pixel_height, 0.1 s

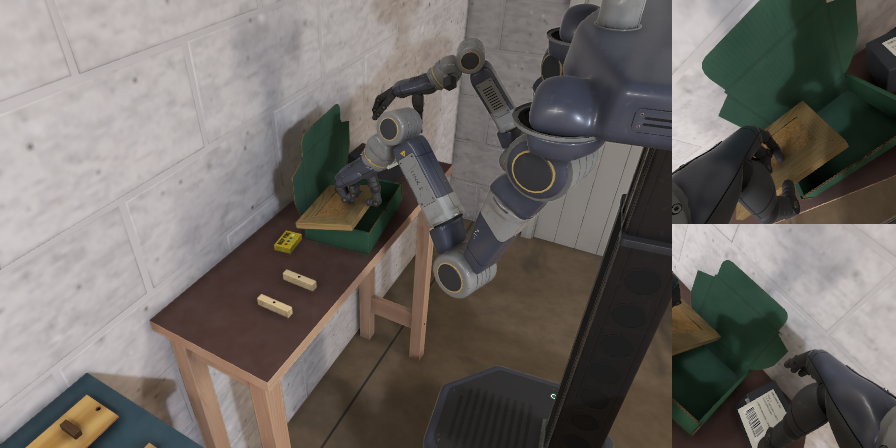R 135 565 1222, -25 97 6, -94 -26 24, 96, tips 15 -12 123, 21 106 124, 4 106 125, -13 107 122, -28 104 102. L 26 647 966, 8 100 -4, 90 -9 -43, 17, tips 17 -23 108, 17 -66 110, 6 -45 63, -10 -43 56, -22 -42 51. Base. Camera 767, -2 58 81, 100 4 0

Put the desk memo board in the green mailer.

R397121202 L365195119500499499485t499492496i503517489m500500500r500501500l501501501 B500500500
